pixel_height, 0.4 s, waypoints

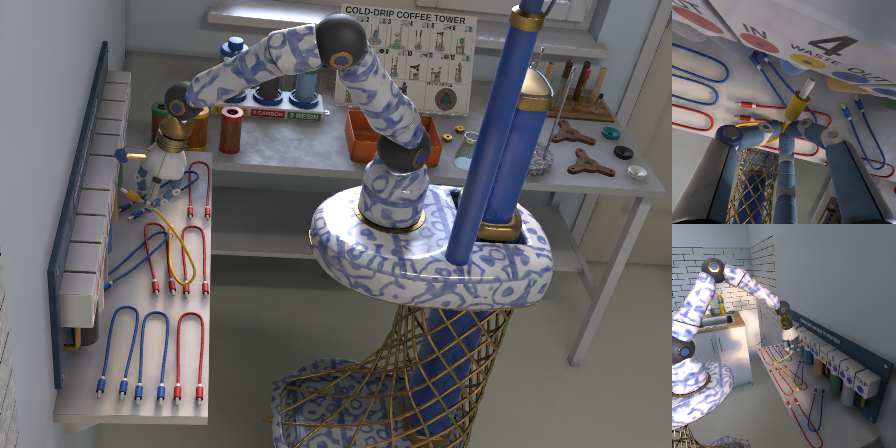R -222 1089 1467, -22 97 -3, 10 5 99, 2, tips 0 -12 145, 8 5 143, -3 6 142. Base. Camera 1253, 9 59 80, 99 -14 0

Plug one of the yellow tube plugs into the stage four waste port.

R147208152500500500498t500515492i484490488m511490490 B500500500
